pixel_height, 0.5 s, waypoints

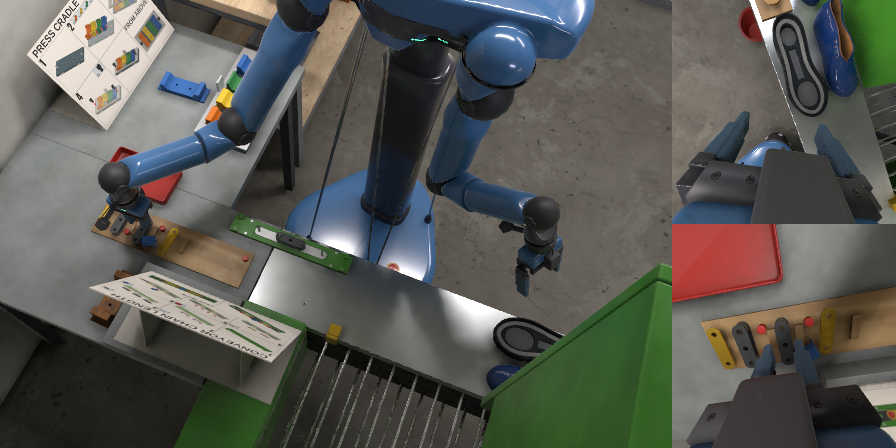R -464 1521 733, 1 100 0, 94 0 -35, 29. L 531 1395 538, 23 93 -29, -79 1 -61, 94. Base. Camera 1589, 3 90 43, 100 -4 0

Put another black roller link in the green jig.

R142227023500501501500 L537276195 B500500500
